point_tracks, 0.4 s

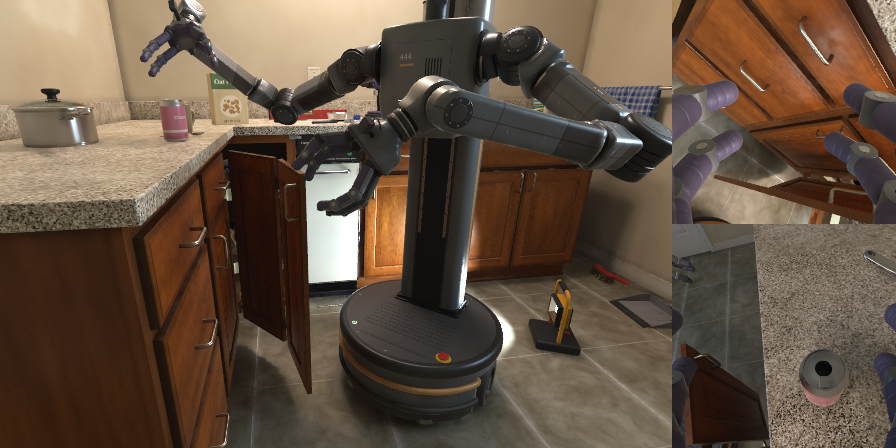R -431 -454 1013, 13 81 -58, -99 15 0, 151, tips 22 -87 176, 22 87 176, -22 87 176, -22 -87 176. L -35 -69 706, -80 57 18, -49 -80 35, 80, tips 22 54 176, 22 -45 176, -22 -45 176, -22 45 176. Camera 610, 0 -94 -33
0: (184.1, 36.7, 1.082)
1: (209.8, 54.1, 1.012)
2: (148.6, 63.7, 1.013)
3: (0.022, -0.087, 0.176)
4: (0.022, 0.087, 0.176)
5: (-0.022, 0.087, 0.176)
6: (-0.022, -0.087, 0.176)
10: (367.6, 149.3, 0.685)
11: (304.8, 168.0, 0.724)
12: (329.6, 207.6, 0.688)
13: (0.022, 0.054, 0.176)
14: (0.022, -0.045, 0.176)
15: (-0.022, -0.045, 0.176)
16: (-0.022, 0.045, 0.176)

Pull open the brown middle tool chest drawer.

0: (184.1, 36.7, 1.082)
1: (209.8, 54.1, 1.012)
2: (148.5, 63.7, 1.013)
10: (342.5, 195.2, 0.731)
11: (284.6, 214.8, 0.749)
12: (304.6, 244.2, 0.743)
13: (0.022, 0.037, 0.176)
14: (0.022, -0.034, 0.176)
15: (-0.022, -0.034, 0.176)
16: (-0.022, 0.034, 0.176)
